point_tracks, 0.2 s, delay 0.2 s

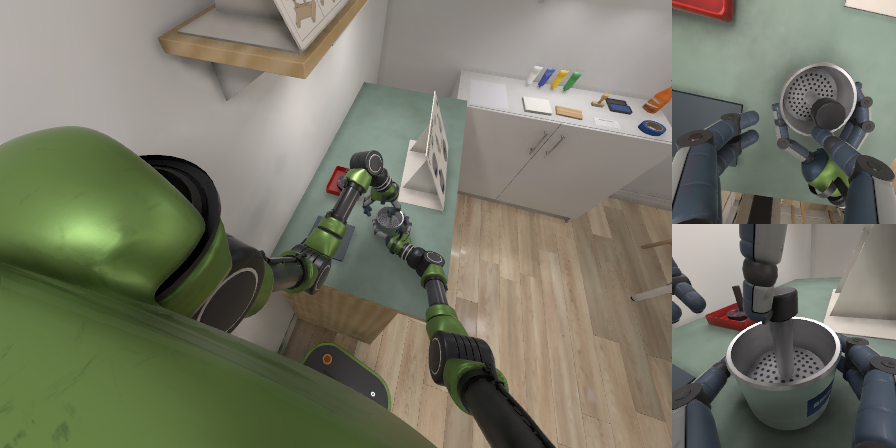R 206 -13 961, -14 -71 69, 99 -12 8, 96, tips 0 -57 145, 12 56 146, -12 57 146. L 158 -42 902, 0 54 84, 98 18 -12, 58, tips 0 40 145, 12 -35 146, -12 -35 146. Base. Camera 850, 0 -54 -84
0: (398.0, 243.3, 0.878)
1: (373.6, 221.4, 0.956)
2: (402.8, 217.8, 0.966)
3: (0.000, -0.057, 0.145)
4: (0.012, 0.056, 0.146)
5: (-0.012, 0.057, 0.146)
10: (383.8, 190.0, 0.800)
11: (389.2, 213.3, 0.897)
12: (367.9, 209.6, 0.906)
13: (0.000, 0.040, 0.145)
14: (0.012, -0.035, 0.146)
15: (-0.012, -0.035, 0.146)
base: (0.000, 0.000, 0.000)

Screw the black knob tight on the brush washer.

0: (397.8, 244.2, 0.882)
1: (375.3, 222.3, 0.962)
2: (400.8, 219.2, 0.969)
3: (0.000, -0.029, 0.145)
4: (0.012, 0.037, 0.146)
5: (-0.012, 0.037, 0.146)
10: (386.0, 180.7, 0.824)
11: (390.3, 204.3, 0.921)
12: (370.7, 201.0, 0.929)
13: (0.000, 0.035, 0.145)
14: (0.012, -0.036, 0.146)
15: (-0.012, -0.036, 0.146)
base: (0.000, 0.000, 0.001)
